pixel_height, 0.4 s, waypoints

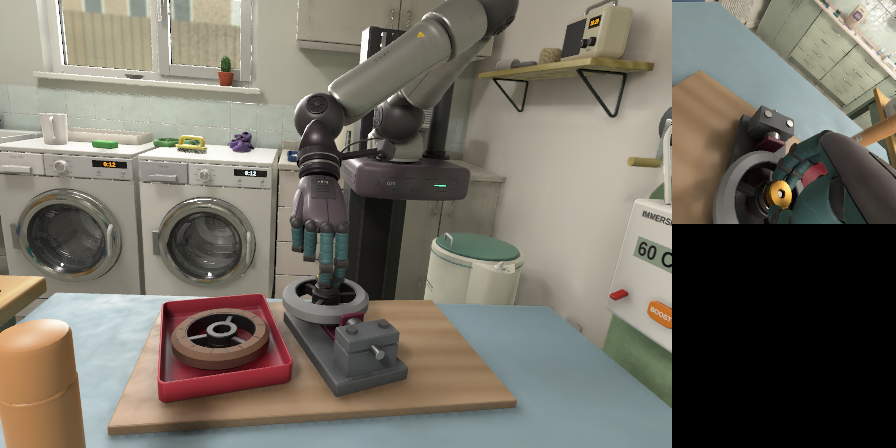R 6 233 550, 0 100 0, 12 0 -99, 21, tips 13 28 124, 24 64 125, 6 64 125, -10 43 56, -22 42 51. Camera 330, 2 28 96, 100 -7 0

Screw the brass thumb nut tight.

R326274097500511500485t509531488i498487496m499484493r500500500l501499501
